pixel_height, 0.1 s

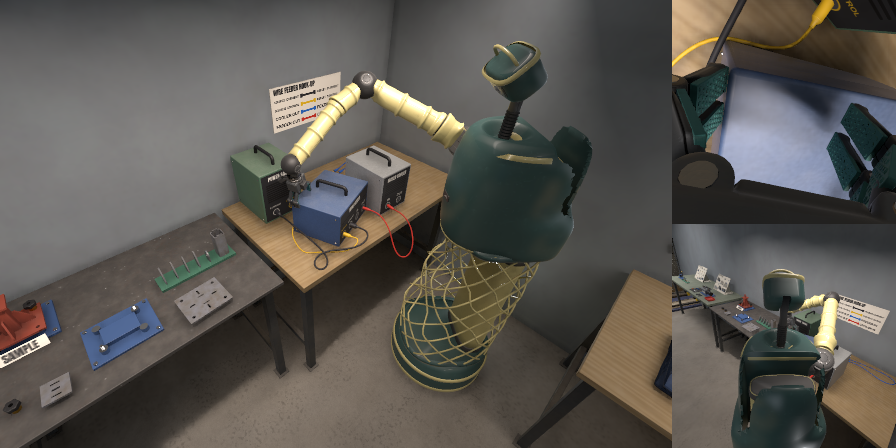R -156 915 1296, 10 94 32, 44 -33 84, 98. Base. Camera 1124, 1 64 77, 100 -1 0

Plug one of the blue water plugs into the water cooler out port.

R301193210505502498492 B500500500
